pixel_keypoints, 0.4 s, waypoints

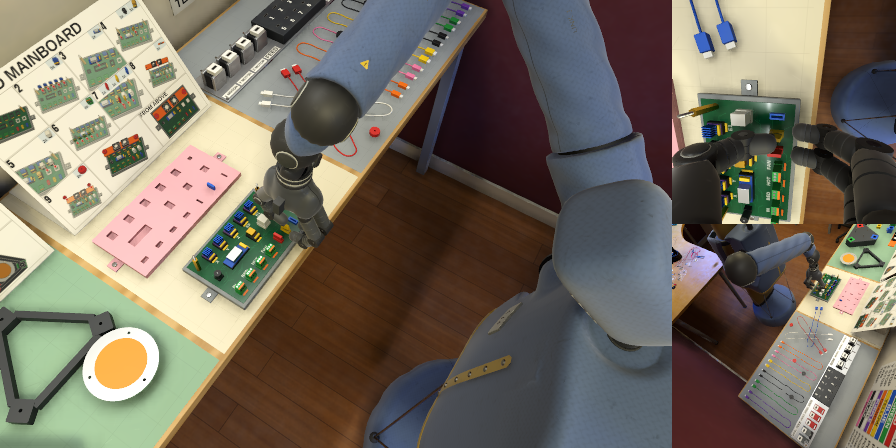R -88 7 978, -11 49 87, 83 52 -18, 17, tips 0 -20 157, 15 19 160, -15 19 160. Base. Camera 1618, 3 -52 -85

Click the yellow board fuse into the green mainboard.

R457462514446502513465518512t500495506i500500500m500501500 B500500500
